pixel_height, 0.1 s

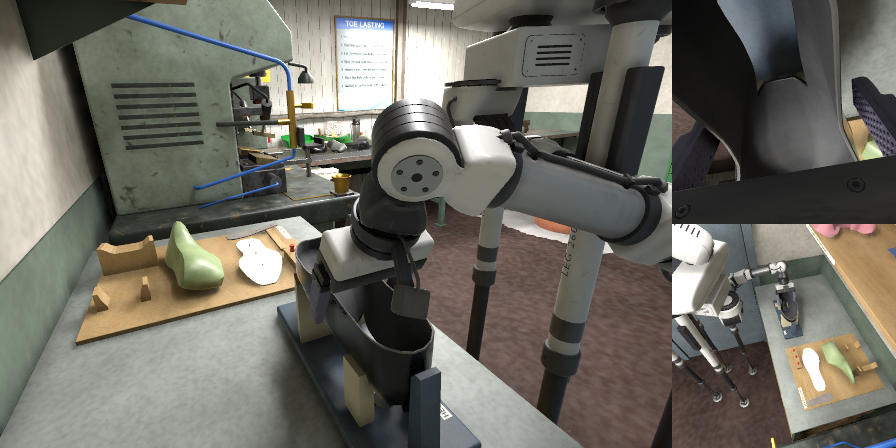R 18 238 380, -19 88 43, -91 1 -42, 95. Base. Camera 366, -1 34 94, 100 3 0

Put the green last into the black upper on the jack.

R357294139 B500500500
